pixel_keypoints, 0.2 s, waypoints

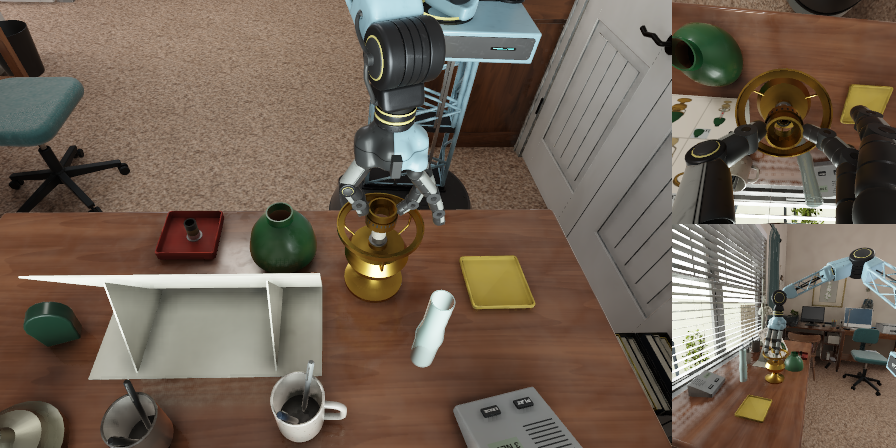R 83 -33 740, -1 67 74, 100 -2 4, 44, tips 0 -35 175, 30 95 176, 0 33 178, -30 96 176. Camera 754, 1 -66 -75

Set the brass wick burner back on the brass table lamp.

R551404525530481522558480522t500524493i500501499m500463487r500500500
